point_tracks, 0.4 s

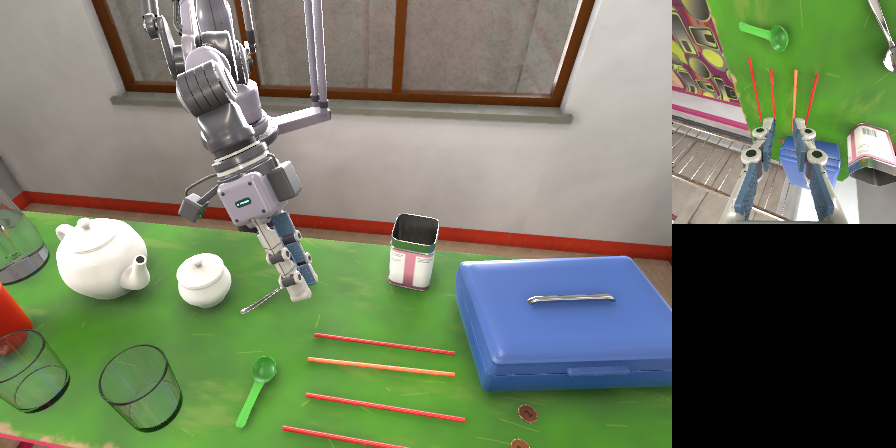R -44 67 497, 39 87 30, 19 -39 90, 22. Camera 519, -4 -76 -65
0: (255.8, 189.7, 0.461)
1: (294.6, 286.7, 0.479)
2: (303.8, 269.1, 0.516)

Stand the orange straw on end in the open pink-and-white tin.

0: (253.5, 252.5, 0.469)
1: (313.4, 329.7, 0.498)
2: (320.1, 304.7, 0.532)
